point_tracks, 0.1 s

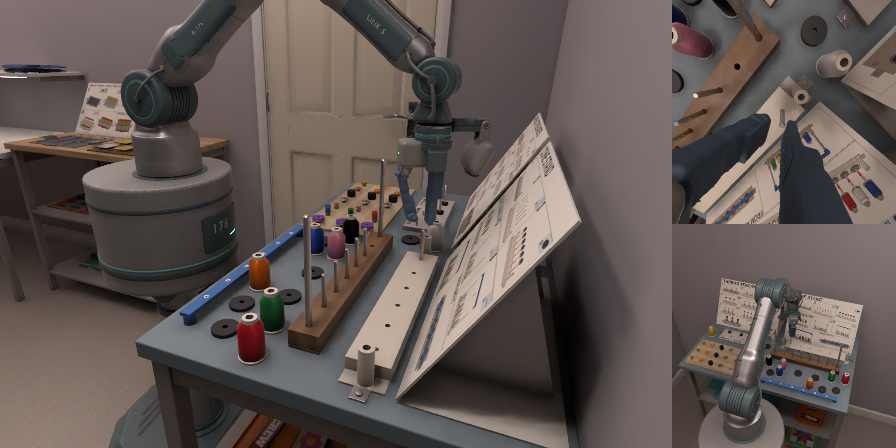R 173 -13 798, 0 93 36, 100 -2 4, 18. Base. Camera 395, 1 -93 -37
0: (430.3, 154.0, 0.755)
1: (415.3, 216.2, 0.797)
2: (434.9, 215.9, 0.799)
base: (0.000, 0.000, 0.000)

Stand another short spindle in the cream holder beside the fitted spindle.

0: (410.5, 144.8, 0.749)
1: (396.1, 208.0, 0.792)
2: (416.4, 207.5, 0.794)
